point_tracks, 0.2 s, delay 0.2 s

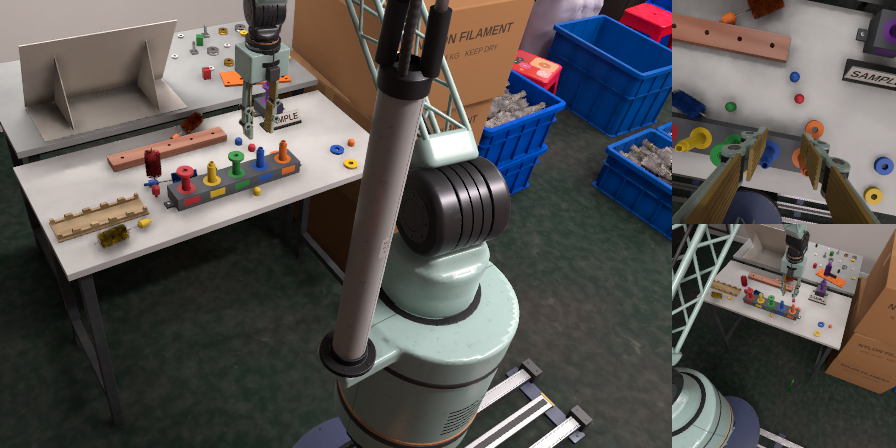R -215 -272 1716, -12 74 66, 78 -34 53, 55. Base. Camera 1858, 11 -74 -67
0: (259.8, 86.9, 1.637)
1: (246.3, 128.7, 1.696)
2: (269.2, 121.9, 1.736)
base: (0.000, 0.000, 0.000)

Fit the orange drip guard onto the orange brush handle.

0: (277.3, 92.6, 1.693)
1: (263.9, 132.5, 1.755)
2: (286.3, 126.0, 1.792)
